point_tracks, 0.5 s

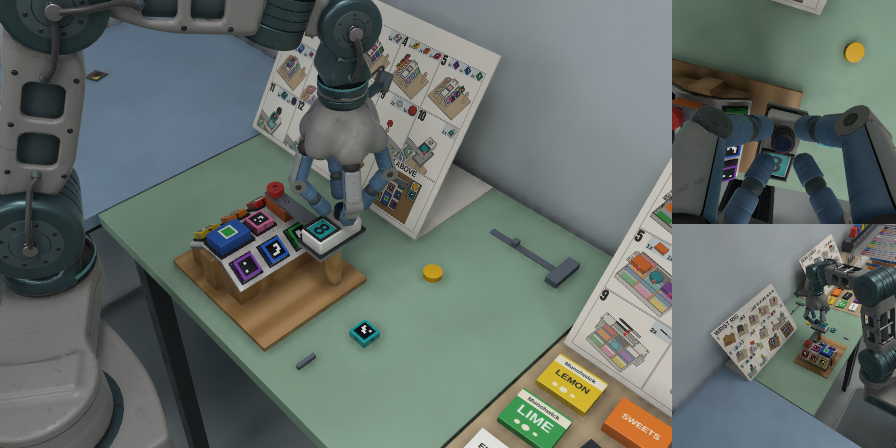R 10 -30 918, 1 74 67, 20 66 -73, 34, tips 0 -27 158, 26 0 157, 0 26 157, -26 0 157. Base. Camera 747, -1 -74 -67
0: (341.9, 124.8, 0.838)
1: (338.0, 187.9, 0.938)
2: (346.5, 213.3, 0.899)
3: (0.000, -0.027, 0.158)
4: (0.026, 0.000, 0.157)
5: (0.000, 0.026, 0.157)
6: (-0.026, 0.000, 0.157)
base: (0.000, 0.000, 0.000)

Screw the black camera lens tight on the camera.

0: (341.4, 124.9, 0.838)
1: (322.4, 197.1, 0.924)
2: (361.4, 203.9, 0.913)
3: (0.000, -0.026, 0.158)
base: (0.000, 0.000, 0.001)
